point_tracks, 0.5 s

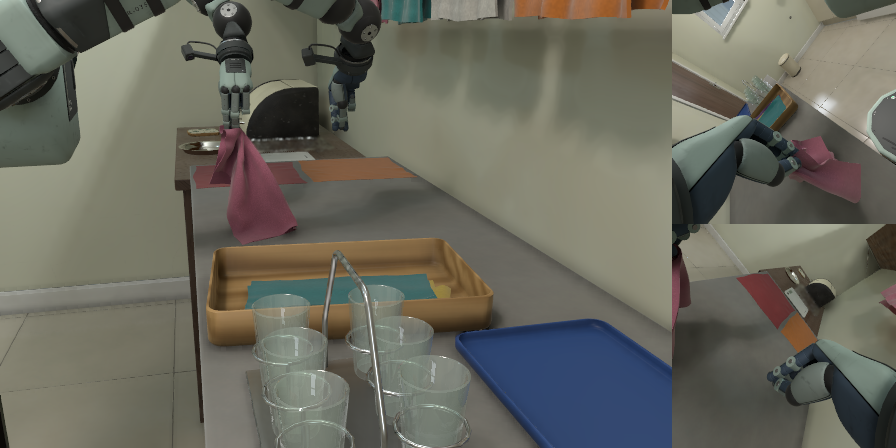R 8 -178 1144, 1 96 28, -20 -27 94, 0, tips 12 39 101, 21 39 105, 3 41 105, -8 35 51. L -182 -170 1110, 0 96 29, -19 -28 94, 0, tips 14 -30 103, 20 -39 104, 5 -34 103, -9 -36 47. Base. Camera 342, 0 -96 -29
0: (338.5, 55.0, 1.110)
1: (340.4, 124.7, 1.135)
2: (338.1, 123.3, 1.153)
3: (0.012, 0.039, 0.101)
4: (0.021, 0.039, 0.105)
5: (0.003, 0.041, 0.105)
6: (-0.008, 0.035, 0.051)
10: (227.6, 54.3, 1.076)
11: (230.7, 124.7, 1.120)
12: (231.1, 126.2, 1.101)
13: (0.014, -0.030, 0.103)
14: (0.020, -0.039, 0.104)
15: (0.005, -0.034, 0.103)
16: (-0.009, -0.036, 0.047)
base: (0.000, 0.000, 0.000)

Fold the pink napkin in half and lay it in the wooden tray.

0: (339.1, 54.9, 1.107)
1: (340.8, 124.7, 1.132)
2: (338.5, 123.2, 1.151)
3: (0.009, 0.038, 0.101)
4: (0.023, 0.042, 0.106)
5: (0.003, 0.043, 0.106)
6: (-0.008, 0.035, 0.050)
10: (227.9, 54.1, 1.073)
11: (231.0, 124.6, 1.117)
12: (231.4, 126.2, 1.098)
13: (0.016, -0.055, 0.091)
14: (0.014, -0.025, 0.096)
15: (0.002, -0.025, 0.096)
base: (0.000, -0.002, 0.000)
